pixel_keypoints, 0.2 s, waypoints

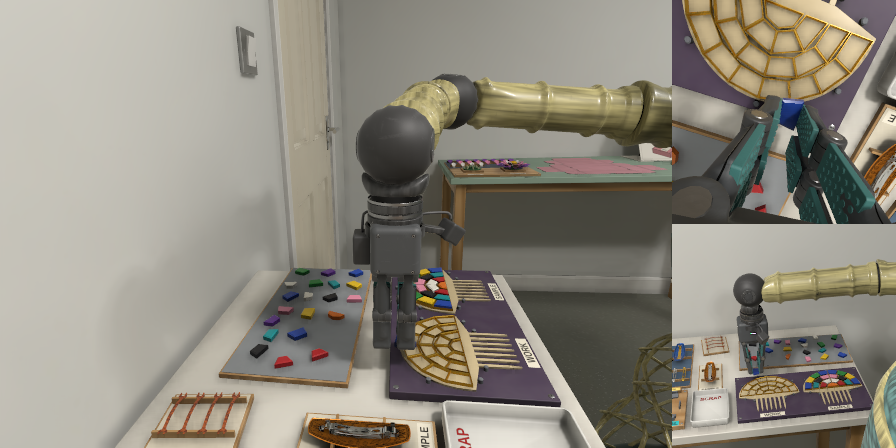R 73 134 516, 3 96 29, -11 29 -95, 17. Camera 338, -4 -96 -29

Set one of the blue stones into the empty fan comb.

R613548421610678422609701429
